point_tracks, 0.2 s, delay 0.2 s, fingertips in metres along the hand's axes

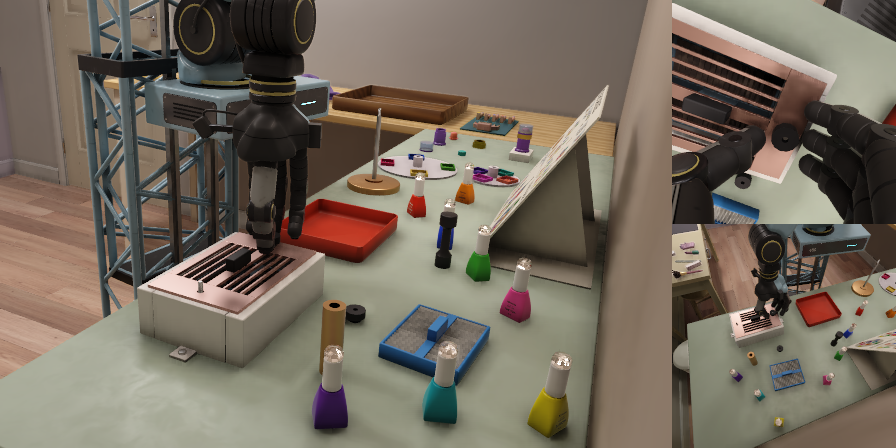R -91 6 832, -6 93 36, 10 -35 93, 35, tips 0 -30 175, 30 28 178, 0 28 178, -30 28 178. Camera 407, 6 -93 -36
0: (270.7, 142.9, 0.789)
1: (265.1, 234.9, 0.806)
2: (273.0, 220.7, 0.857)
3 thumb: (0.000, -0.030, 0.175)
4 index: (0.030, 0.028, 0.178)
5 middle: (0.000, 0.028, 0.178)
6 ring: (-0.030, 0.028, 0.178)

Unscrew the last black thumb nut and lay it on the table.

0: (269.8, 147.2, 0.792)
1: (264.3, 238.8, 0.809)
2: (272.1, 224.4, 0.860)
3 thumb: (0.000, -0.031, 0.176)
